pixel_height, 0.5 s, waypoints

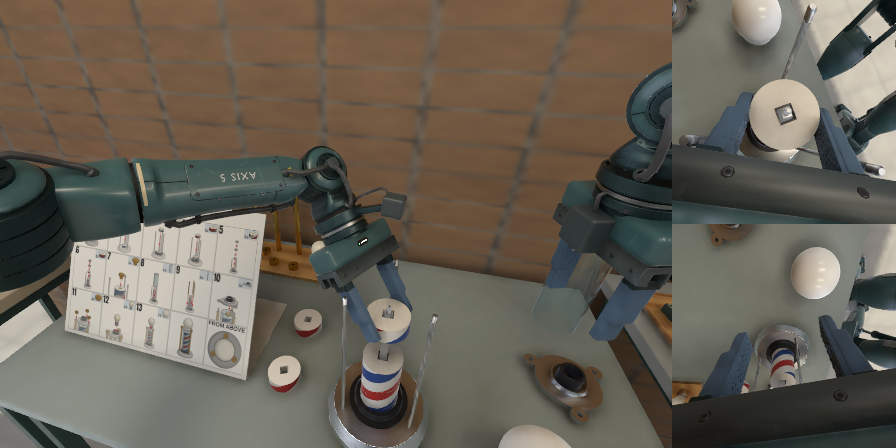R 267 256 250, 0 100 -1, 4 -1 -100, 64. L 68 327 290, 44 77 -46, -72 0 -69, 57. Base. Head -8 32. Camera 546, 0 53 85, 100 0 0

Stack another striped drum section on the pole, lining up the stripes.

R579300290 L384334184486500488499 B500500500
